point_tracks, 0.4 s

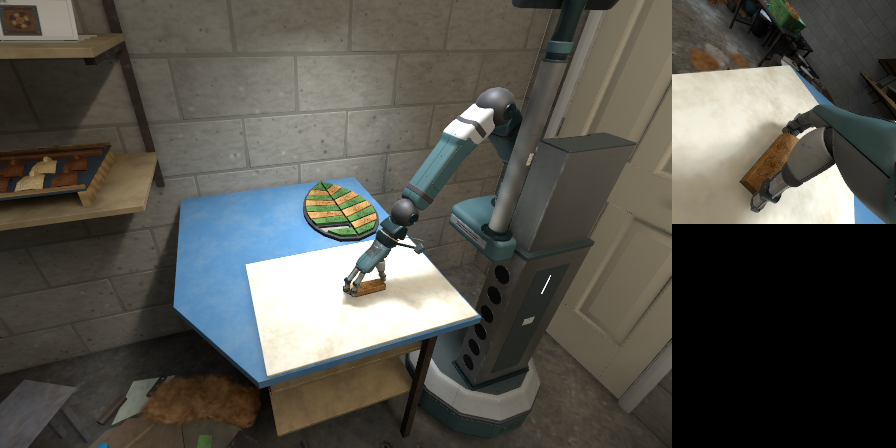R 90 177 973, -4 82 58, -85 27 -45, 96, tips 15 -12 123, 21 97 125, 4 104 125. Base. Camera 711, 2 -84 -54
0: (370.5, 252.4, 0.904)
1: (382.0, 277.3, 0.999)
2: (349.5, 291.5, 0.947)
3: (0.015, -0.012, 0.123)
4: (0.021, 0.097, 0.125)
5: (0.004, 0.104, 0.125)
base: (0.000, 0.000, 0.000)

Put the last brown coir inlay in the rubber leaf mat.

0: (367.9, 236.5, 0.910)
1: (378.9, 263.4, 1.002)
2: (349.1, 274.6, 0.960)
3: (0.015, 0.002, 0.127)
4: (0.020, 0.090, 0.126)
5: (0.004, 0.097, 0.126)
